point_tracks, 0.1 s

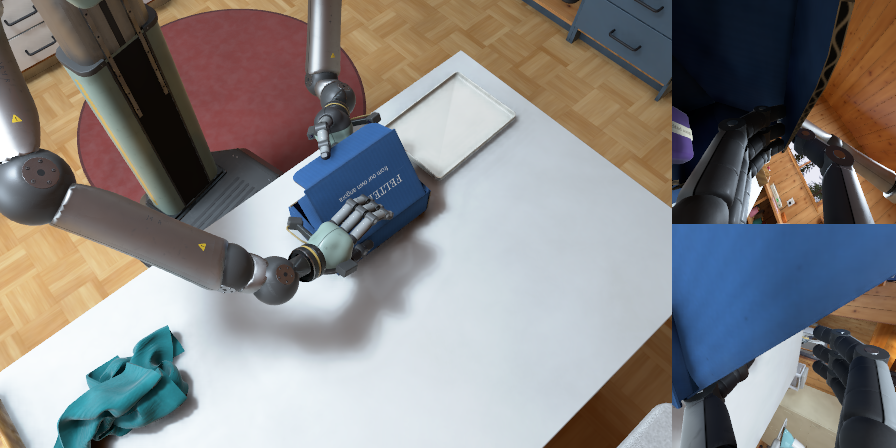R 64 8 1041, 69 -35 64, 17 -77 -61, 67, tips 0 -43 144, 23 41 147, 0 41 146, -23 42 146. L -15 -123 1056, -8 62 -78, -33 -75 -57, 0, tips 0 10 144, 23 -6 146, 0 -5 145, -23 -4 146. Base. Camera 1841, -4 -48 -88
0: (324.3, 252.2, 0.965)
1: (365.4, 245.0, 1.067)
2: (375.4, 208.4, 1.015)
3: (0.000, -0.043, 0.144)
4: (0.023, 0.041, 0.147)
5: (0.000, 0.041, 0.146)
6: (-0.023, 0.042, 0.146)
10: (332.5, 124.9, 1.149)
11: (325.0, 152.2, 1.050)
12: (328.7, 161.1, 1.061)
13: (0.000, 0.010, 0.144)
14: (0.023, -0.006, 0.146)
15: (0.000, -0.005, 0.145)
16: (-0.023, -0.004, 0.146)
base: (0.000, 0.000, 0.000)

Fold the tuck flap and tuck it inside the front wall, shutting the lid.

0: (323.1, 249.5, 0.970)
1: (363.9, 243.3, 1.074)
2: (374.1, 205.1, 1.019)
3: (0.000, -0.045, 0.145)
4: (0.023, 0.043, 0.147)
5: (0.000, 0.043, 0.146)
6: (-0.023, 0.043, 0.146)
10: (332.0, 127.1, 1.152)
11: (326.0, 155.3, 1.054)
12: (329.6, 164.0, 1.066)
13: (0.000, 0.011, 0.144)
14: (0.023, -0.009, 0.147)
15: (0.000, -0.006, 0.145)
16: (-0.023, -0.002, 0.145)
